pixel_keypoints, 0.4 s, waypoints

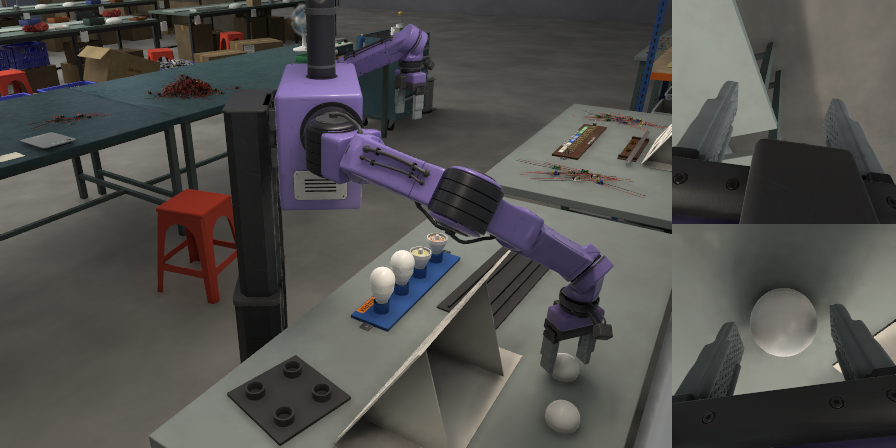R 454 268 1122, 0 90 44, -95 14 -28, 75. L 221 -343 1735, 1 90 43, -51 -37 78, 76. Base. Camera 770, -1 -90 -43

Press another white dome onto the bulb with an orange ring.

R736638508744705508706720508 L573272500 B500500500
